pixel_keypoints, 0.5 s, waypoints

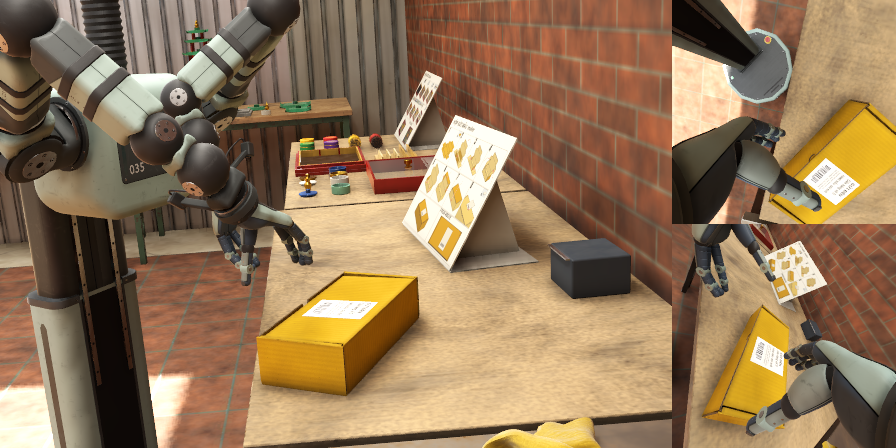R -93 65 1220, 13 95 29, 72 -29 63, 81, tips 13 -10 103, 18 89 104, 3 90 105, -11 90 102. L -122 28 1395, 81 53 -23, 42 -81 -40, 81, tips 13 9 104, 18 -86 105, 3 -89 105, -11 -89 102. Base. Camera 537, -7 -97 -25

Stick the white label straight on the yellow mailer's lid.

R387431478372566483430534475t500500500i500500500m500500500r500500500 L372468500t500501500i500497499m500499500r500499500 B500500500
